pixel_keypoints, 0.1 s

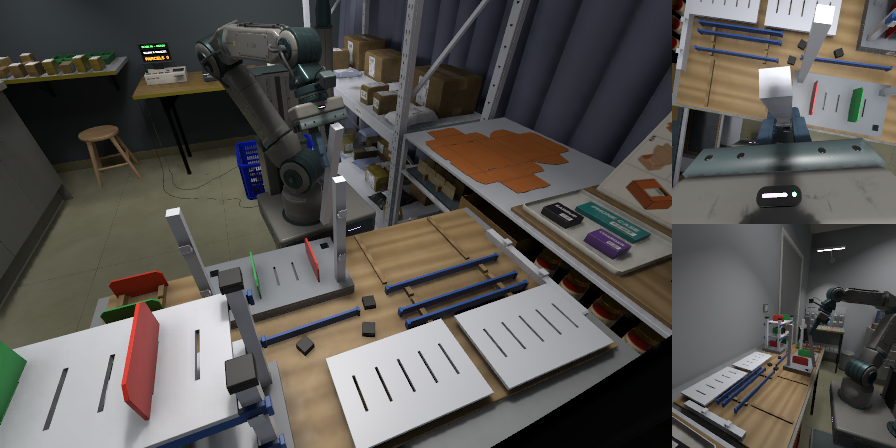R -12 -140 669, 27 92 28, -83 37 -42, 20. Base. Camera 1420, -1 -78 -63

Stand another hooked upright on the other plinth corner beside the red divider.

R472328544489408498480411514 B500500500
